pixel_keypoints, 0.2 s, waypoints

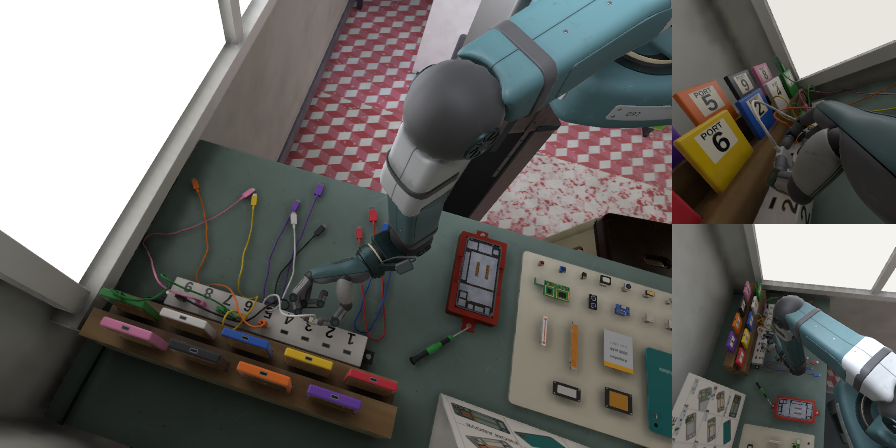R -42 172 723, -35 93 -10, -94 -35 0, 4, tips 18 33 106, 20 59 108, 6 45 63. Base. Camera 1599, 7 -45 -89

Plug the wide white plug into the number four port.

R498547502479648501469643501t501507496i500492496m500500500 B498500498
